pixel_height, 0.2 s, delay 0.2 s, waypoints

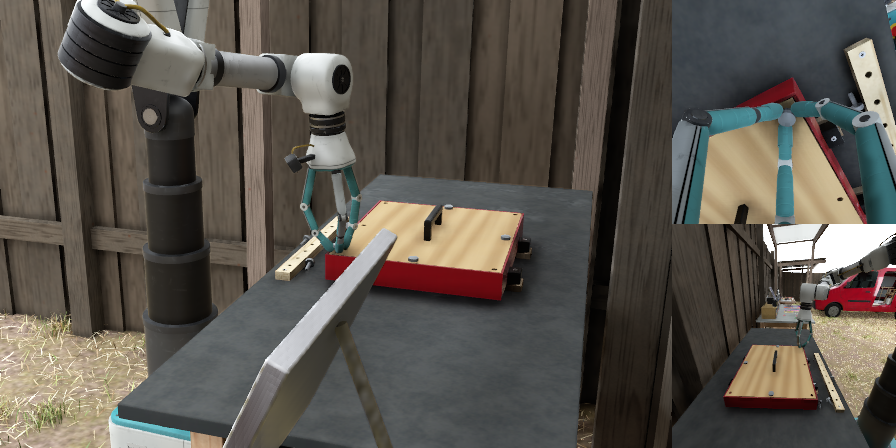R 4 447 1319, 8 99 7, -24 -5 97, 11, tips 0 -8 199, 10 9 202, -13 9 202. Base. Camera 521, 0 30 96, 100 0 0

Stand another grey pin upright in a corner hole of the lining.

R336245071500500502503t500499500i502501500m498501500 B500500500
